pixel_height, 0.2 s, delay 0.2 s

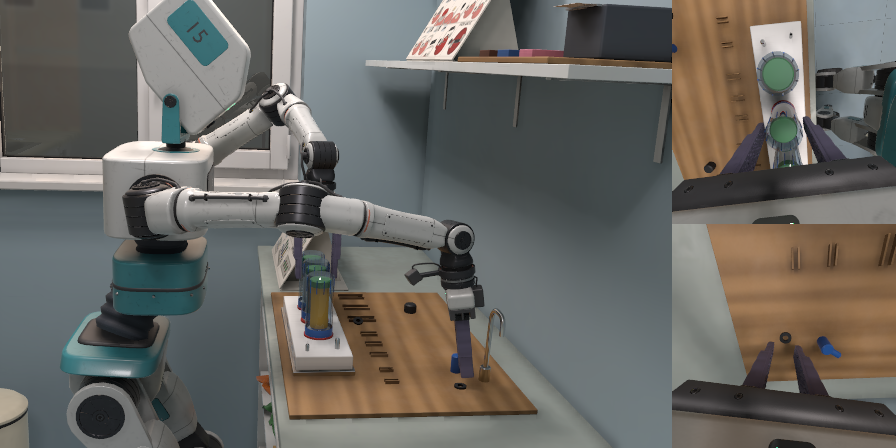R 278 564 1329, 17 99 -2, 9 0 100, 36. L -23 454 1555, 0 100 0, -98 0 -19, 68. Base. Camera 619, 1 22 98, 100 -5 0

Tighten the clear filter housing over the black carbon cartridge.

R465365055 L316270167500477499485 B500500500
